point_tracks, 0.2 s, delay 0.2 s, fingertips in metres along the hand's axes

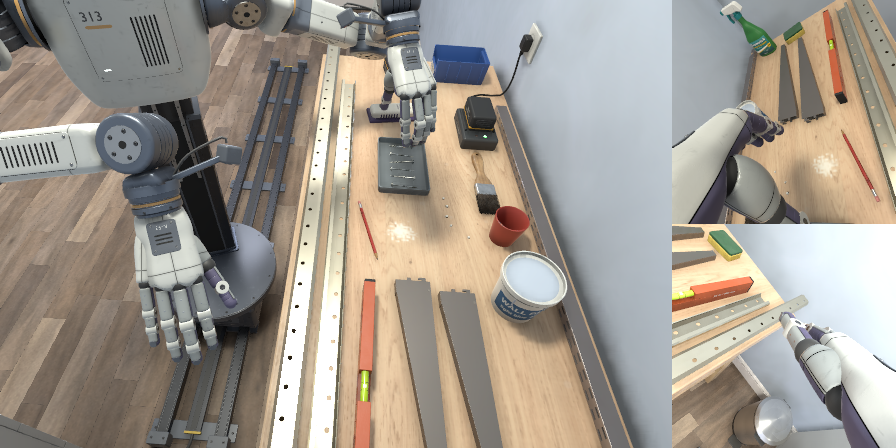R -198 99 567, -4 63 78, 32 75 -59, 26, tips 59 102 75, 26 137 104, 4 149 106, -18 140 103, -39 120 89. L 118 -199 768, -4 63 78, -31 -75 59, 96, tips 15 12 123, 21 -106 124, 4 -106 125, -13 -107 122, -28 -104 102. Base. Camera 1602, 4 -63 -78
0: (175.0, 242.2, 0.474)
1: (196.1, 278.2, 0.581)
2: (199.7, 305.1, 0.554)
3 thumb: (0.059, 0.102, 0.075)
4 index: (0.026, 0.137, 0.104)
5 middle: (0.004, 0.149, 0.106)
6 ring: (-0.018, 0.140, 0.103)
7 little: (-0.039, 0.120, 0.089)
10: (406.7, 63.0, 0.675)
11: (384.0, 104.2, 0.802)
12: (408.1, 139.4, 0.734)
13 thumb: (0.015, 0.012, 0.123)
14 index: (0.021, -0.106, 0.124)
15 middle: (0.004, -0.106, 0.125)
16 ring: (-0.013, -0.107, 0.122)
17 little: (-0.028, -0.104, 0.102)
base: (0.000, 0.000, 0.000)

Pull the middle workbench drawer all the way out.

0: (174.9, 242.2, 0.474)
1: (197.1, 285.5, 0.573)
2: (198.6, 297.2, 0.561)
3 thumb: (0.064, 0.096, 0.079)
4 index: (0.023, 0.081, 0.105)
5 middle: (0.004, 0.085, 0.112)
6 ring: (-0.013, 0.080, 0.108)
7 little: (-0.032, 0.072, 0.093)
10: (406.7, 62.9, 0.675)
11: (384.0, 104.1, 0.802)
12: (408.1, 139.4, 0.734)
